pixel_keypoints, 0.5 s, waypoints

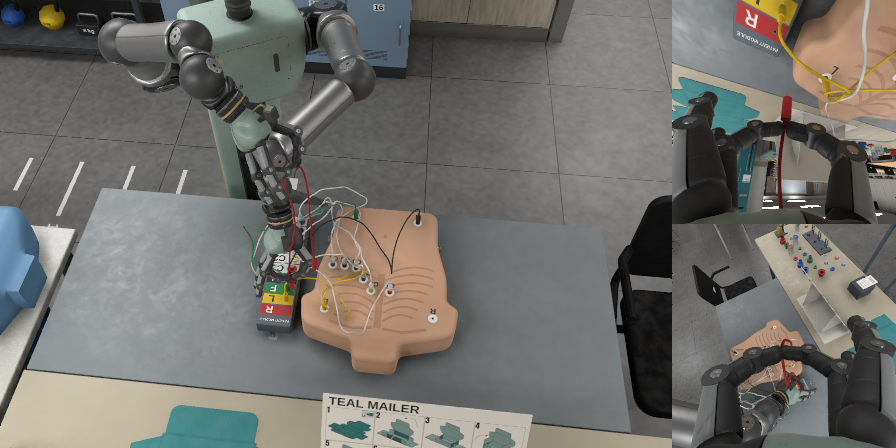R -72 -105 1243, 69 64 34, -47 76 -45, 0, tips 0 -10 129, 23 77 145, 0 4 132, -23 78 145. L -108 136 1601, 13 92 37, 97 -19 13, 1, tips 0 11 130, 23 -80 144, 0 -7 131, -23 -79 144. Base. Camera 1571, -2 -59 -81

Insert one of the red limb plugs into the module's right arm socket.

R419405567466459565460473564t500512491i500500500m500479484r500500500 L436545548447607548443610548t500488491i500501500m500521485r500502500 B500500500
